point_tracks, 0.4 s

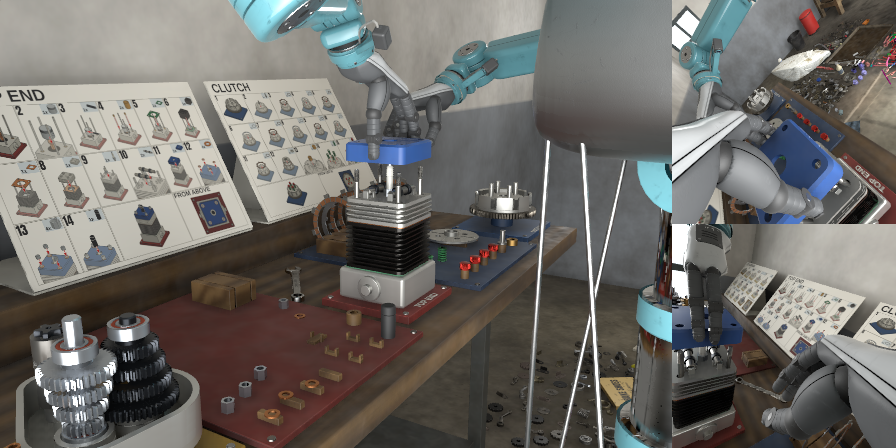R 134 -132 1097, -13 95 -27, -98 -16 -9, 21, tips 15 29 125, 21 65 125, 4 65 125. L 71 -114 918, -1 98 21, -65 16 -75, 92, tips 23 -11 128, 21 -120 116, 1 -115 123. Base. Camera 340, -1 -97 -23
0: (418.1, 85.9, 1.130)
1: (423.3, 149.3, 1.099)
2: (400.6, 145.4, 1.095)
3: (0.015, 0.029, 0.125)
4: (0.021, 0.065, 0.125)
5: (0.004, 0.065, 0.125)
10: (385.7, 60.6, 0.893)
11: (360.1, 148.0, 0.876)
12: (405.5, 142.9, 0.960)
13: (0.023, -0.011, 0.128)
14: (0.021, -0.120, 0.116)
15: (0.001, -0.115, 0.123)
base: (0.000, 0.000, 0.000)

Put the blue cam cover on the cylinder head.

0: (418.3, 85.8, 1.130)
1: (423.4, 149.2, 1.099)
2: (400.8, 145.3, 1.095)
3: (0.016, 0.029, 0.124)
10: (385.6, 66.8, 0.894)
11: (363.1, 153.8, 0.884)
12: (402.9, 148.9, 0.956)
13: (0.021, -0.053, 0.120)
14: (0.021, -0.114, 0.119)
15: (0.004, -0.081, 0.126)
